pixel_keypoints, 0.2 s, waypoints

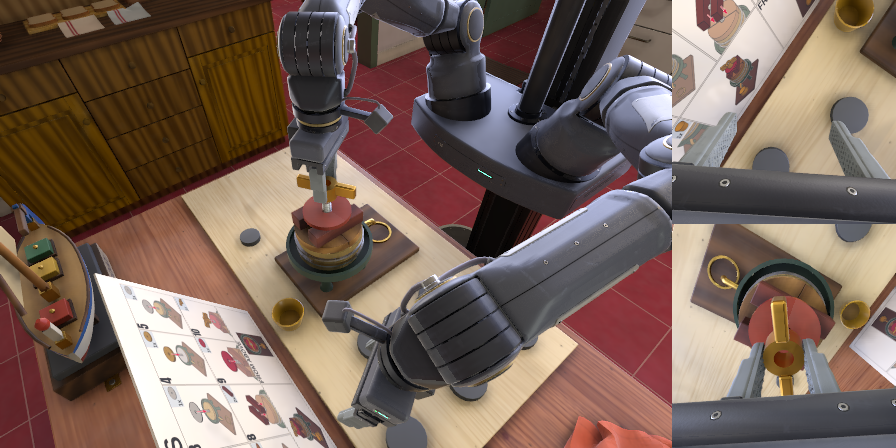R -18 -60 606, 4 67 74, -34 70 -62, 34. L 34 202 486, -31 52 80, 40 -69 60, 88. Camera 640, -4 -67 -74

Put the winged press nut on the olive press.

R484347501493430496483456508 L567699500
